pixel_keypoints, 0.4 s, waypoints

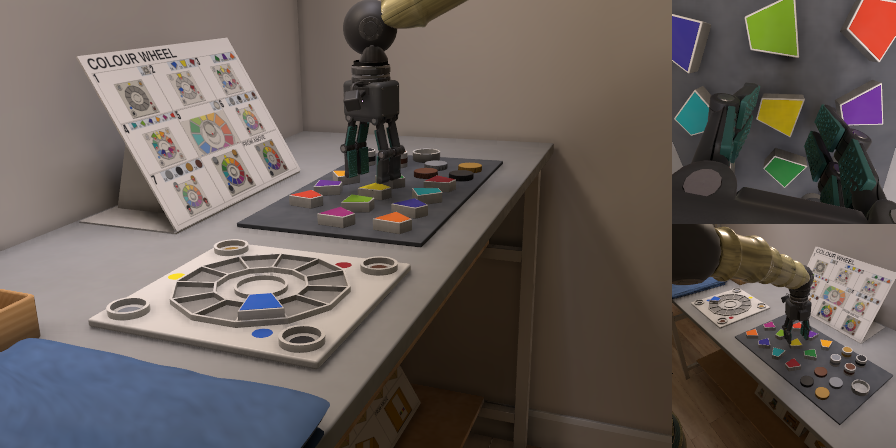R 62 -94 1246, 3 95 30, -72 -19 67, 58. Camera 343, -3 -95 -30

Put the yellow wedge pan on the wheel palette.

R538320503
